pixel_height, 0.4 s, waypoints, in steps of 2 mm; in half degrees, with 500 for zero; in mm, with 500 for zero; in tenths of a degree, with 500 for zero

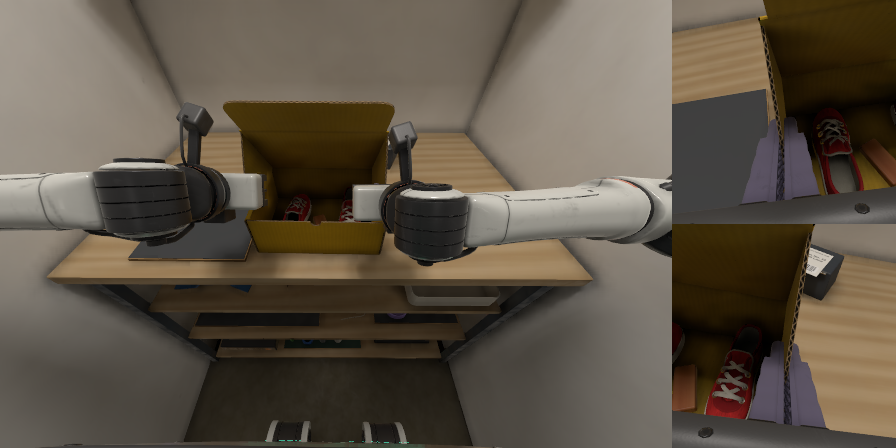R 91 286 371, 1 51 86, 100 -2 0, 2. L -166 275 372, 2 56 83, 100 1 -3, 3. Base. Camera 1267, 0 72 69, 100 0 0

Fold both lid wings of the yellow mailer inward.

R379189491500500500501 L254185495499500500525 B500500500
